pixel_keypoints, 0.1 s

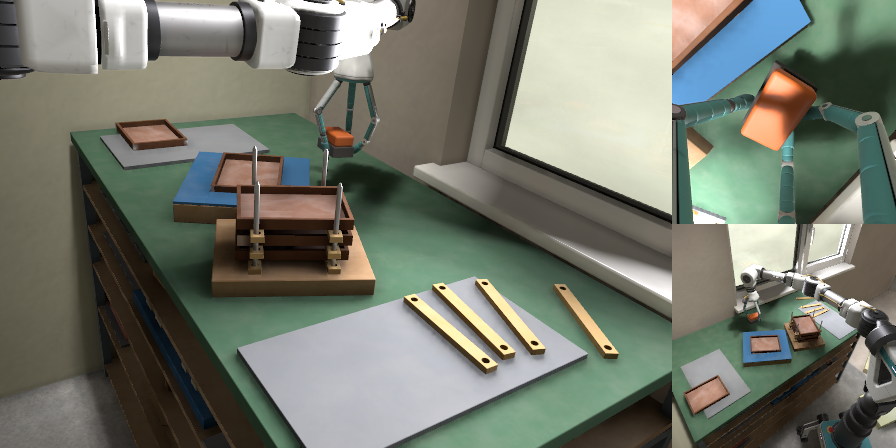R 20 -160 1216, -10 92 37, 87 -9 48, 40, tips 0 -44 198, 14 13 196, -11 12 196. Base. Camera 1290, 8 -89 -44

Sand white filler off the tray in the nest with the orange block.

R536336497520421500538419494t500539491i499477495m497479497 B500500500
